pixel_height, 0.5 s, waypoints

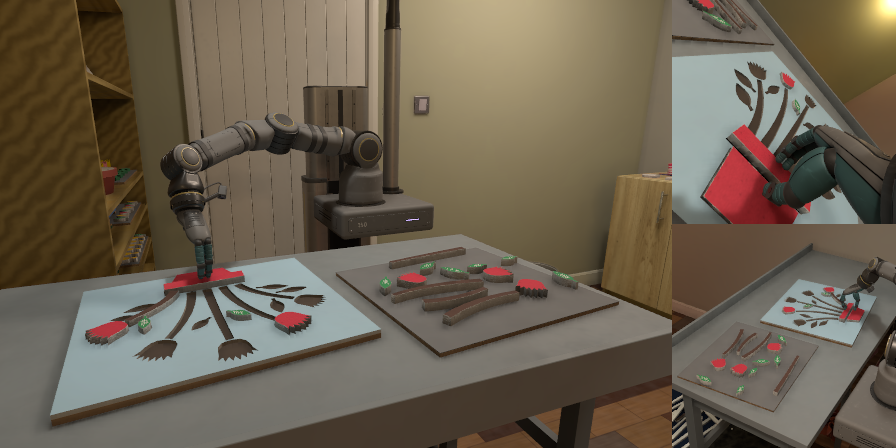R -266 280 781, -5 99 11, 42 11 -90, 28, tips 13 19 104, 18 59 106, 4 60 105. Base. Camera 329, 0 24 97, 100 2 0

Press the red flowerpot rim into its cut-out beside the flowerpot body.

R203272036508500504500t500500500i500500500m500499500 B500500500
